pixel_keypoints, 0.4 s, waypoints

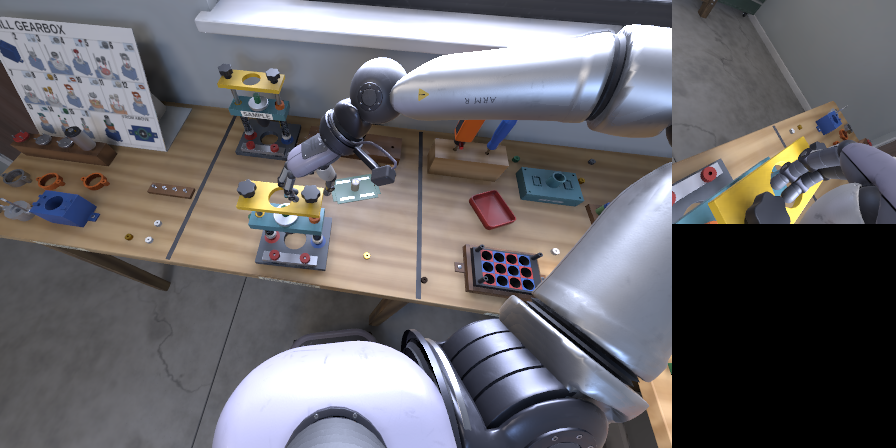R -44 -55 458, 0 45 89, -99 10 -5, 42, tips 13 12 104, 20 67 105, 5 67 105, -8 34 52. Base. Head -6 63. Camera 615, 0 -45 -89

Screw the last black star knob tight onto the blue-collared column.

R466377500492442509455462490t500500500i500500500m500500500r499500503 B500499500 E500499
